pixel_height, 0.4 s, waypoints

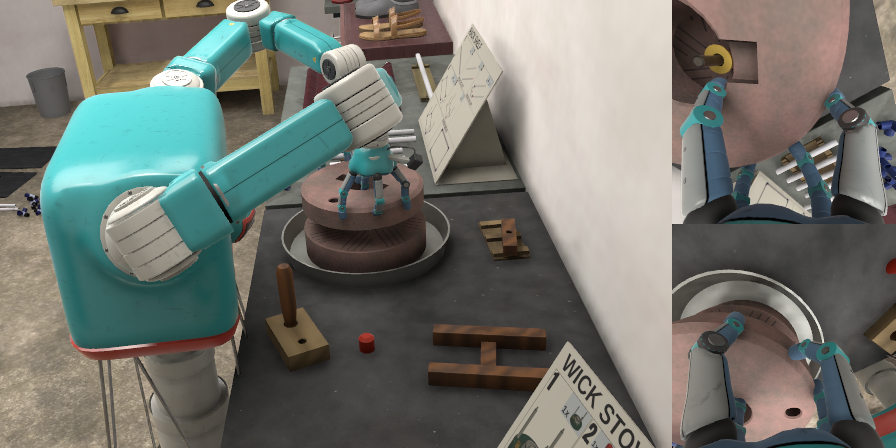R 20 642 1255, -2 100 -3, -98 -3 -19, 106, tips 0 -62 125, 16 0 120, 0 58 127, -76 0 121. L -21 644 1463, 0 100 3, -98 0 -20, 108, tips 0 62 125, 75 0 121, 0 -59 126, -16 0 120. Base. Camera 785, -4 47 88, 100 8 0

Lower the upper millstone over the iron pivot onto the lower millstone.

R373211130503501499485t500527502i477500484m500466499r555500503 L349170130496502499485t500473502i444500503m500532499r524500483
